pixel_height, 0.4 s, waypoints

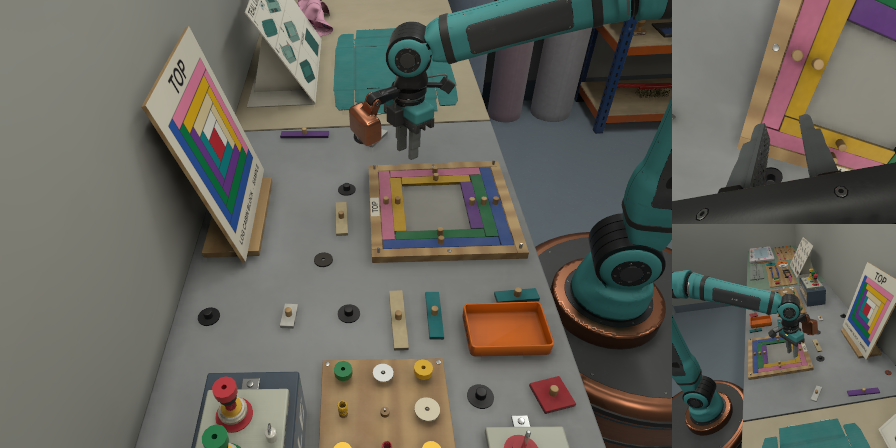R 111 679 984, 0 100 0, 52 0 -85, 30. Camera 767, -4 67 74, 100 6 0

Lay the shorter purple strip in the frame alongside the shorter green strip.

R345123087500453500500
